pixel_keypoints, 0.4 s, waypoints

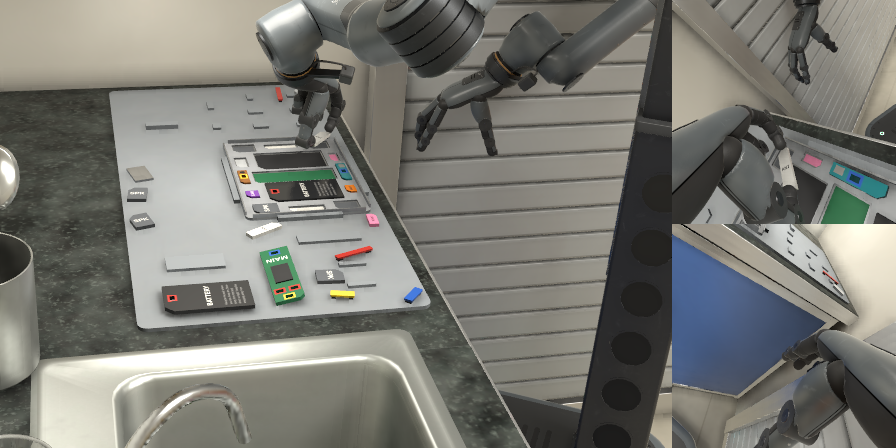R 205 -134 1900, -5 88 48, -99 -12 11, 96, tips 17 -13 122, 29 106 123, 6 107 125, -18 107 121. L -29 -129 1677, -7 87 49, -33 44 -83, 26, tips 17 -17 108, 27 -75 109, 6 -44 65, -13 -41 58. Camera 1546, 5 -88 -48

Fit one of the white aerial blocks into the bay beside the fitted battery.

R626282500t500500500i500500500m500500500r500500500 L483280470480402475473387468t501495499i500504499m500499499r500499499
